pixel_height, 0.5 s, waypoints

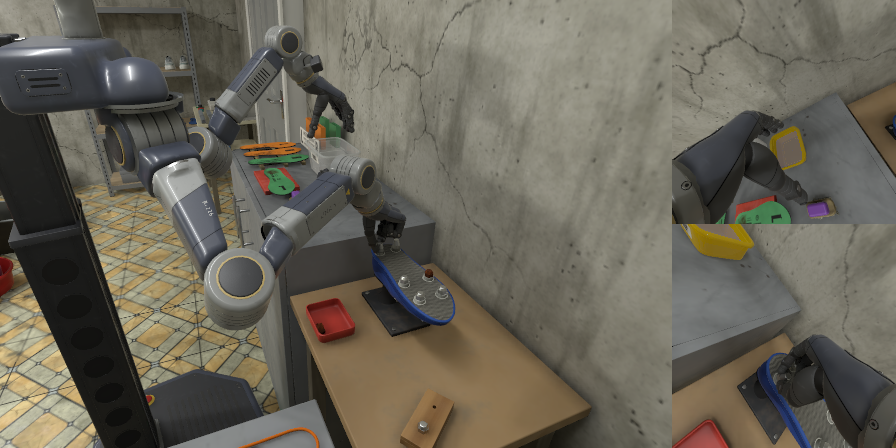R 95 454 756, -1 100 0, 68 1 73, 0, tips 11 37 123, 19 59 124, 6 44 64, -10 41 58, -21 40 52. L -12 245 981, 0 100 0, -86 0 -52, 96, tips 15 12 123, 21 -106 124, 4 -106 125, -13 -107 122, -28 -104 102. Base. Camera 608, 0 47 89, 100 0 0

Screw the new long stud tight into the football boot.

R378245155499607499500t505512497i501491497m500501499r500500500l500500500 L331130363 B500500500
